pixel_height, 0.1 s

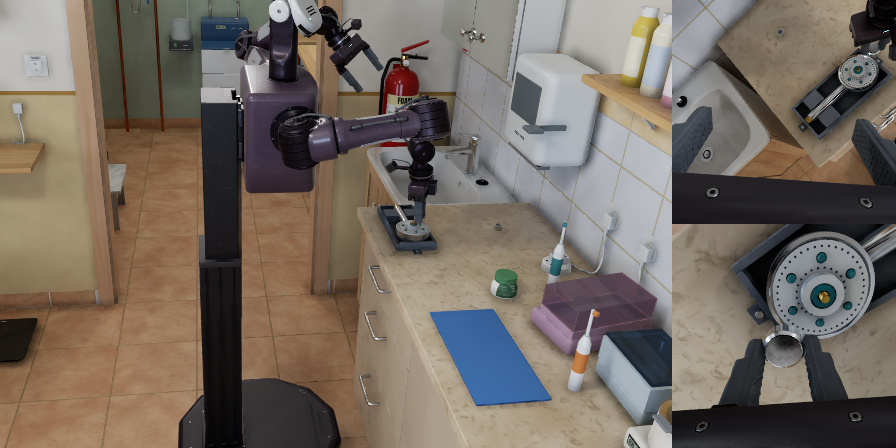R 290 890 1863, 9 100 3, 32 -6 95, 31. L 125 550 2085, 67 73 -10, -51 36 -78, 110. Base. Camera 997, 2 45 89, 100 -5 0

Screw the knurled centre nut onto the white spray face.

R415210104497492509469 L367076447500500500500
